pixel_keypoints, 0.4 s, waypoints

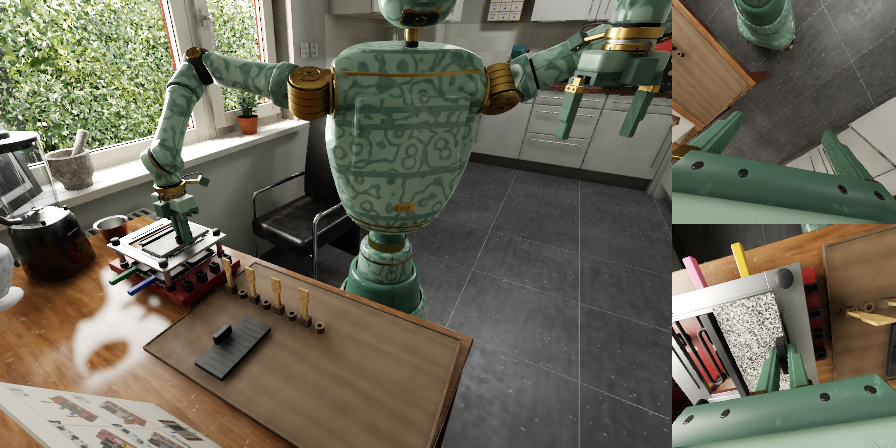R -401 34 874, 1 87 49, 87 24 -44, 12. L 444 -160 567, 0 87 49, 99 -5 10, 110. Base. Camera 595, 0 -87 -49

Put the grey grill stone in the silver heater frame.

R338460506346520503351523509 L787242500 B500500500
